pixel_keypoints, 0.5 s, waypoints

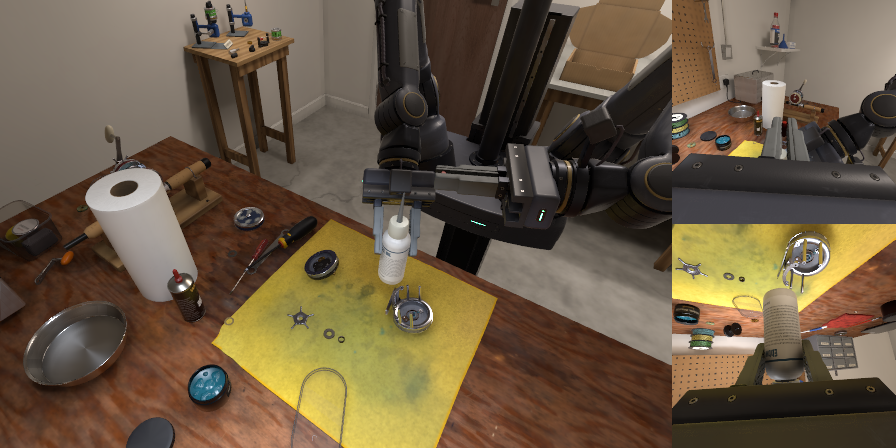R 93 37 580, -7 98 -17, 100 6 -6, 42. L 139 -59 477, -96 -11 24, 25 -67 70, 6. Base. Camera 594, 0 -73 -69

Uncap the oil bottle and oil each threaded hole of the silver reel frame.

R557435511536539481569547514 L757416433643423479644445471 B500500500
